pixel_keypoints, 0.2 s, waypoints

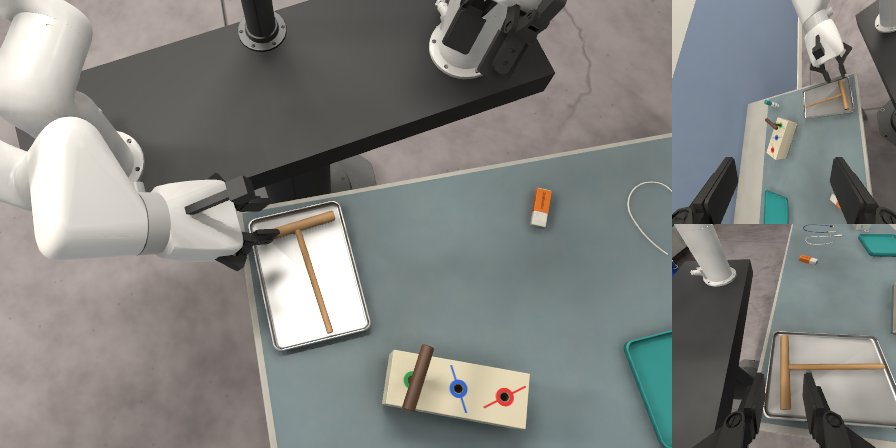R -111 -5 845, 73 -3 69, 30 91 -28, 40. L 138 -169 594, -42 82 40, -18 -51 84, 89. Camera 1698, 0 -30 -95

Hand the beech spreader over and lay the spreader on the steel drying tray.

R325481433400428447419531432 L706100501620221500662264500
